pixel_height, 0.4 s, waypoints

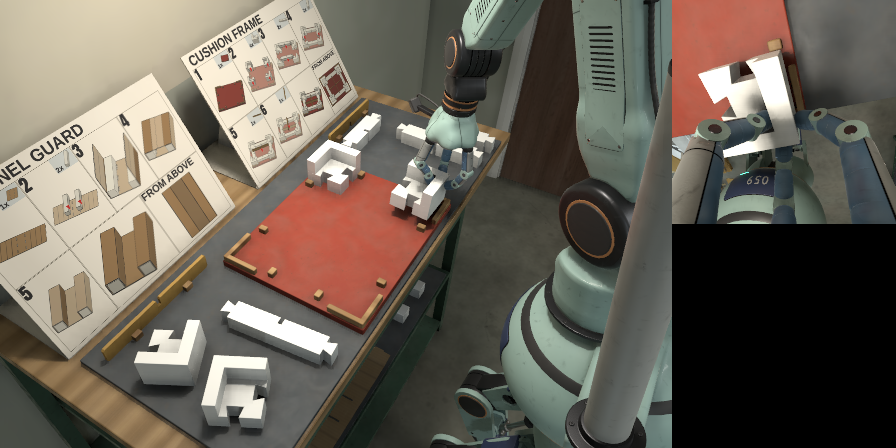R 188 684 822, -9 100 -3, 97 10 24, 22, tips 0 -19 147, 16 10 147, -17 10 146. Base. Camera 782, -1 70 71, 100 1 0

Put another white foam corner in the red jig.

R439179091500499503485t500507497i492494496m507496497 B500500500
